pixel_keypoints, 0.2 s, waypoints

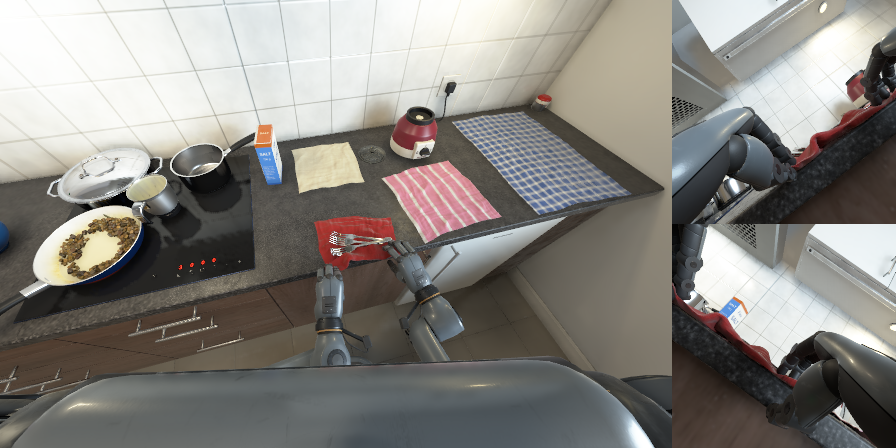R 165 98 698, -33 -28 90, -23 -90 -37, 38, tips 17 21 123, 26 75 125, 6 76 124, -15 73 121. L -8 135 642, -5 -35 94, 3 94 35, 0, tips 16 -37 125, 24 -51 125, 6 -50 126, -13 -47 121. Base. Head -2 55. Camera 1520, 0 -57 -82

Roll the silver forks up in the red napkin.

R578574496554556494552536500t500503500i500495500m500495500r500497500 L498612501t502479492i499512495m500506498r500500500 B500500500
